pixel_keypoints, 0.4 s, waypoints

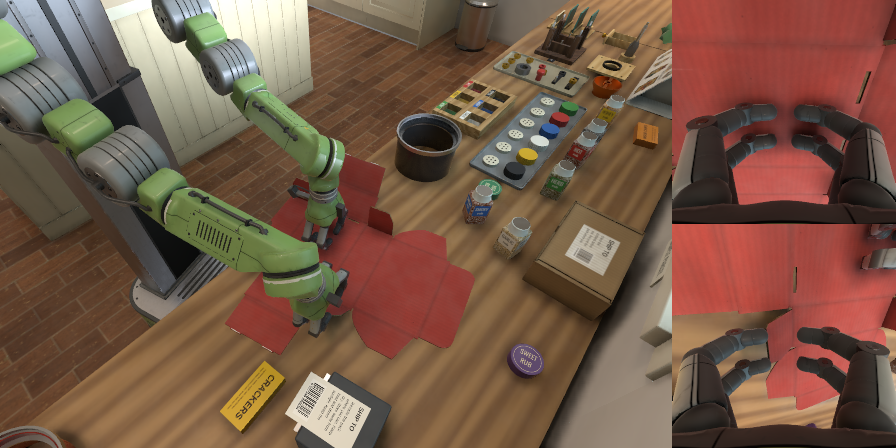R -20 156 747, 16 38 91, 45 -85 27, 28, tips 18 -23 129, 18 21 129, -18 22 130, -18 -23 129. L -24 31 921, 1 64 77, 48 -68 55, 15, tips 18 17 128, 18 -15 128, -18 -15 128, -18 16 128. Base. Camera 727, 0 -64 -77

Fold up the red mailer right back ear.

R469622503476657501488620504t500500501i500502501m500501501r500500501 L487471509493511510485529506t500502503i500497502m500497503r500502502 B500500500
